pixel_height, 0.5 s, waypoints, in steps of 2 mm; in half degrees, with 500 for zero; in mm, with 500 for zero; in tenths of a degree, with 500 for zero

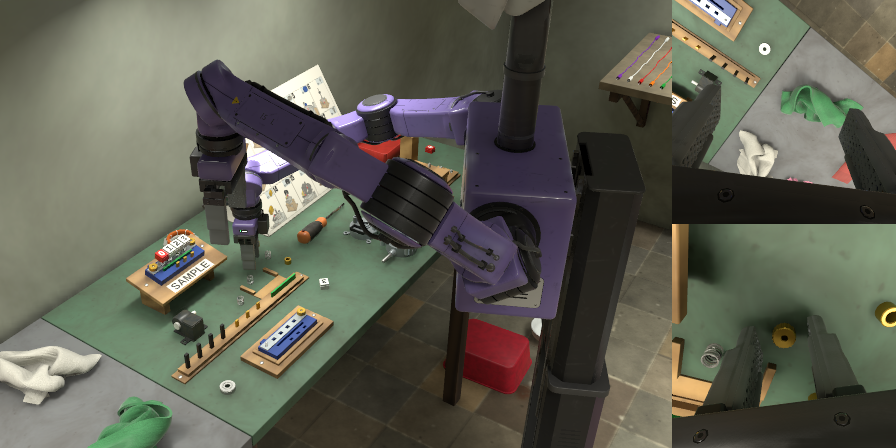R -205 1073 1477, 0 100 0, 8 0 100, 38. L -174 677 1039, 0 100 0, -15 0 -99, 94. Base. Camera 1916, -1 55 83, 100 1 0

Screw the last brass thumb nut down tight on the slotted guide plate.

R250260417500500500462 L228217620 B500500500
